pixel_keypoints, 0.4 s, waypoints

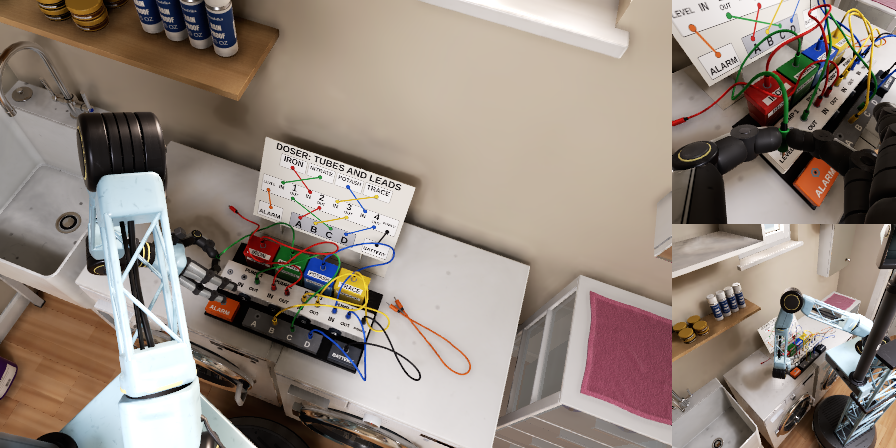R -310 89 1337, 75 9 65, 33 80 -49, 3, tips 0 -14 158, 30 104 172, 0 12 161, -30 103 172. Base. Camera 1401, 5 -48 -88

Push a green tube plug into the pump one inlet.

R354577532399555508400562511t500513492i500496502m500478486r500496502 B500500500
